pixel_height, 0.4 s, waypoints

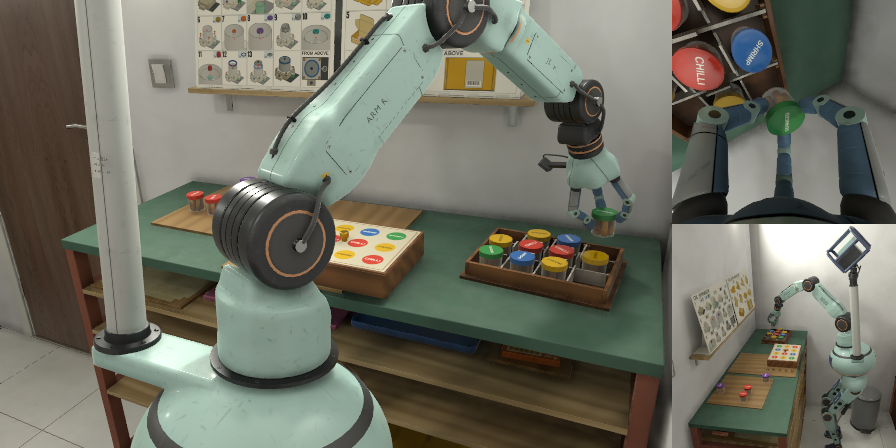R 496 420 1029, 39 91 16, 89 -41 20, 41, tips 0 -28 146, 25 13 146, -25 14 146. Base. Camera 535, -2 37 93, 100 5 0

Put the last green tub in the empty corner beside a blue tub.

R604218106500500500485t500514495i482491493m518490493 B500500500
